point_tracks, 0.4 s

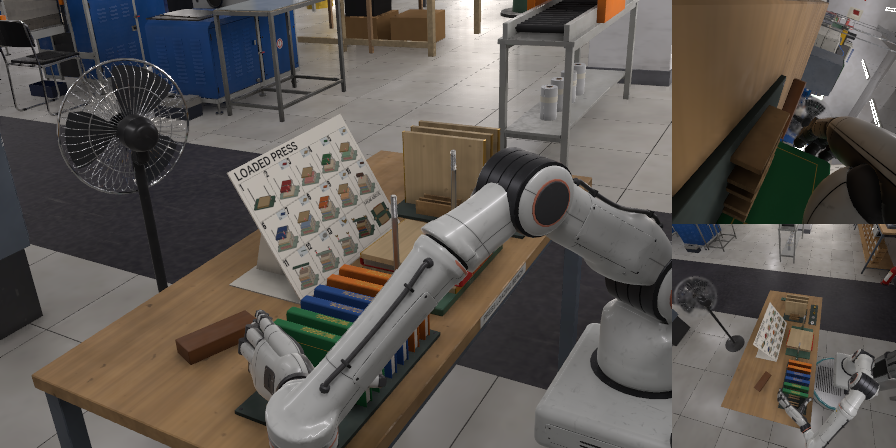R -21 222 1198, 53 -10 84, -85 -16 51, 136, tips 22 -41 159, 30 172 160, 6 173 161, -18 174 155, -41 169 129. Base. Camera 762, -8 -91 -41
0: (278.4, 380.5, 1.097)
1: (364.0, 372.7, 1.159)
2: (283.1, 347.9, 1.238)
3: (0.022, -0.041, 0.159)
4: (0.030, 0.172, 0.160)
5: (0.006, 0.173, 0.161)
6: (-0.018, 0.174, 0.155)
7: (-0.041, 0.169, 0.129)
base: (0.000, 0.000, 0.000)

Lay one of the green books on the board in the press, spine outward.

0: (278.3, 380.5, 1.097)
1: (363.9, 372.7, 1.159)
2: (283.0, 348.0, 1.238)
3: (0.021, -0.029, 0.167)
4: (0.030, 0.161, 0.167)
5: (0.005, 0.165, 0.166)
6: (-0.018, 0.164, 0.163)
7: (-0.040, 0.159, 0.137)
